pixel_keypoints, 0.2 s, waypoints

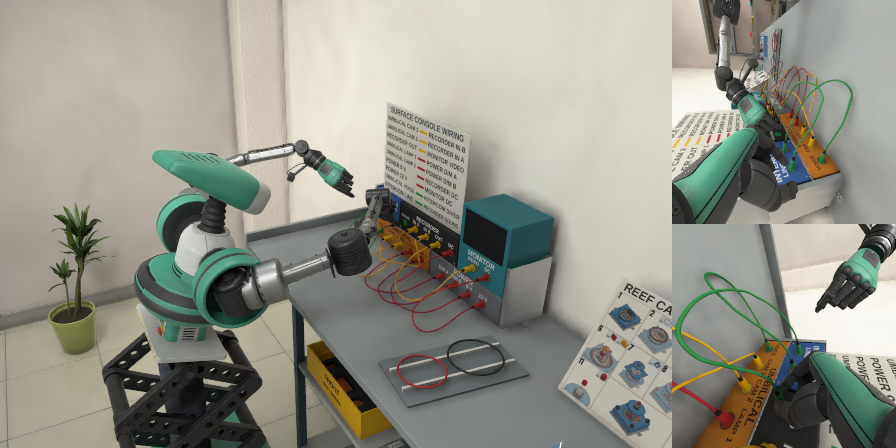R 192 -4 1906, 63 53 57, -43 -37 82, 0, tips 13 36 124, 16 58 126, 7 44 65, -10 42 58, -22 41 53. L 45 -109 2025, 68 50 53, -36 -40 84, 13, tips 15 -27 124, 15 -67 126, 6 -44 74, -10 -41 66, -21 -39 60. Base. Camera 948, 0 -90 -43

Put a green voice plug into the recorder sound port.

R537467499560499500555495499t501507498i501493498m500500500r500500500l501500500 L488424500510451498513454502t499500500i500500500m500501500r500500500l501500499 B500500500
